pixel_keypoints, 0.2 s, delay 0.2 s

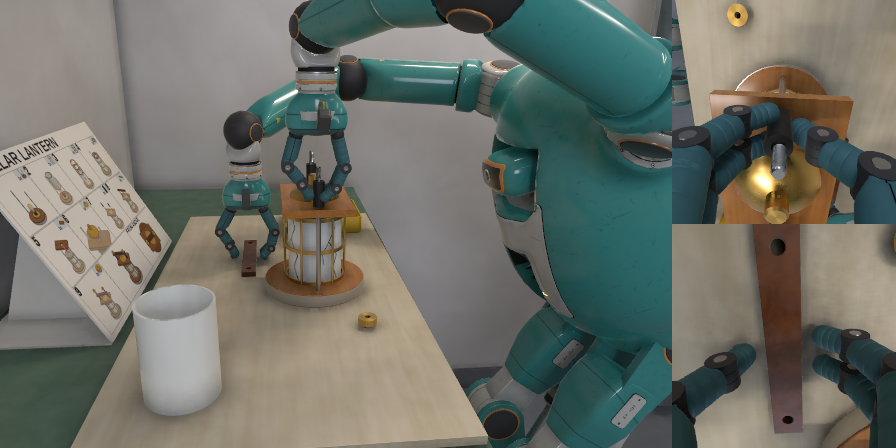R -170 52 1020, -1 95 32, 99 -4 13, 39, tips 0 -29 145, 12 27 146, -12 28 146. L -29 -51 791, -1 95 32, -99 3 -12, 6, tips 0 12 145, 12 -11 146, -12 -12 146. Base. Camera 403, 1 -95 -31

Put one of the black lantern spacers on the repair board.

R407384472397478474424476473t500504500i500495499m500496500 L480281480473405482487404481t500484492i500511495m500512495
